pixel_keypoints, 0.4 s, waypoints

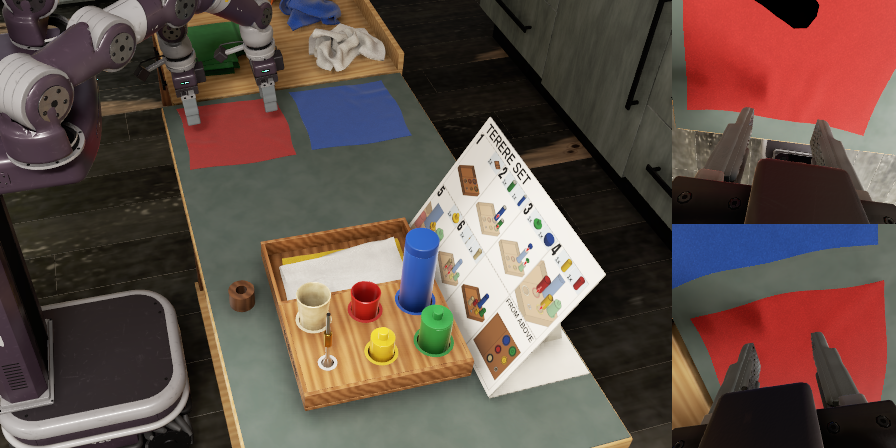R -156 -289 1884, 8 71 70, 25 67 -70, 51. L -327 -256 1848, 6 72 70, 25 66 -71, 56. Base. Camera 1158, 2 -73 -68

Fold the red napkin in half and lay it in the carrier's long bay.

R428282523433333520438357523 L351297523362374524358348520 B500500500
